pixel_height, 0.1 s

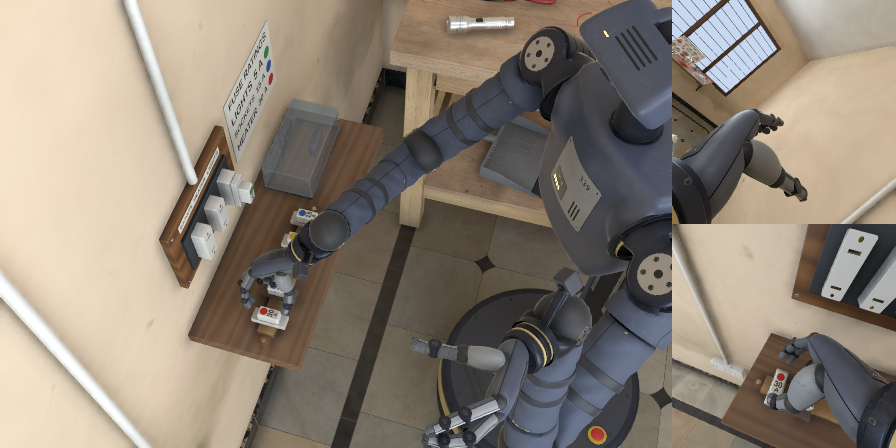R -194 1394 669, -13 90 -42, -96 0 30, 56, tips 15 11 124, 24 82 126, 6 82 125, -10 40 66, -22 39 59. L 68 885 316, -99 -13 -5, -8 21 97, 96, tips 15 12 123, 21 -106 124, 4 -106 125, -13 -107 122, -28 -104 102. Base. Camera 1480, -4 85 52, 100 4 0

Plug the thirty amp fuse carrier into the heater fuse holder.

R266305074500500500499t500500500m500500500r500500499l500500500 L426386594 B500500500
